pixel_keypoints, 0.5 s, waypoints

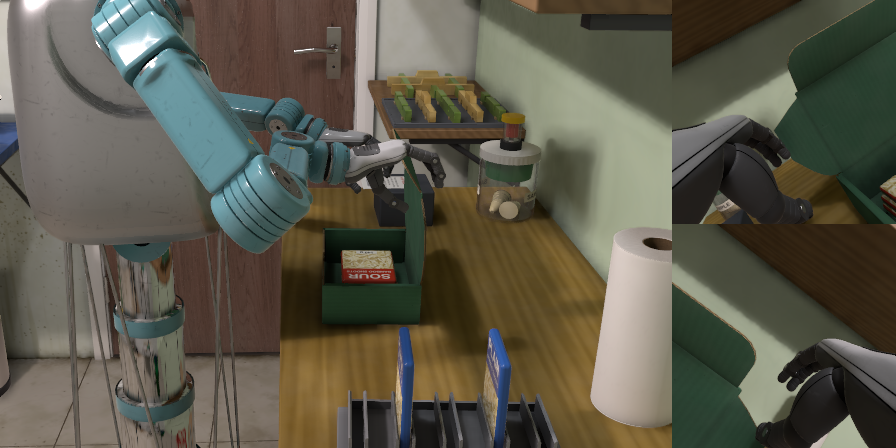R 134 -52 1341, 65 63 42, 75 -62 -23, 54, tips 15 13 124, 21 82 125, 4 81 125. L 73 -93 1708, 47 88 7, -87 45 21, 54, tips 15 -12 125, 21 -81 125, 4 -81 125. Base. Camera 702, 1 -93 -37

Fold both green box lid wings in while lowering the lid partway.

R564424486587524486627482486t500500500i500500500m500500500 L541339493561424500589395501t500500500i500500500m500500500
